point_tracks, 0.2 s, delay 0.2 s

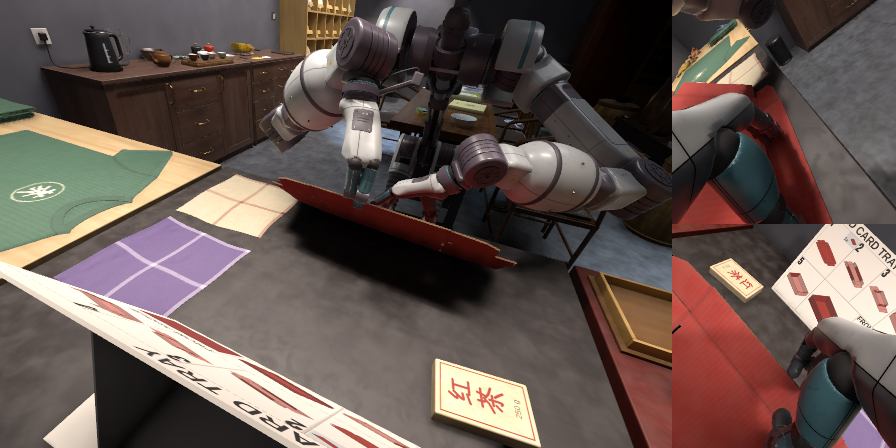R 44 -59 600, -8 71 70, -11 69 -71, 27, tips 24 25 133, 25 91 135, 9 55 93. L 169 4 790, -13 82 56, 89 35 -29, 119, tips 22 14 151, 30 -128 154, 6 -130 155. Base. Camera 1271, 10 -82 -56
0: (366.2, 137.6, 0.516)
1: (357.9, 185.6, 0.617)
2: (356.4, 200.4, 0.583)
3: (0.024, 0.025, 0.133)
4: (0.025, 0.091, 0.135)
5: (0.009, 0.055, 0.093)
10: (413.2, 183.4, 0.723)
11: (426.6, 234.1, 0.770)
12: (375.4, 215.5, 0.810)
13: (0.022, 0.014, 0.151)
14: (0.030, -0.128, 0.154)
15: (0.006, -0.130, 0.155)
base: (0.000, 0.000, 0.000)

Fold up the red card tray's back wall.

0: (363.4, 146.2, 0.515)
1: (355.4, 192.9, 0.615)
2: (354.0, 207.6, 0.584)
4: (0.025, 0.087, 0.136)
10: (410.9, 188.4, 0.730)
11: (423.2, 237.3, 0.778)
12: (376.6, 221.0, 0.817)
13: (0.020, 0.008, 0.152)
14: (0.030, -0.129, 0.154)
15: (0.005, -0.130, 0.156)
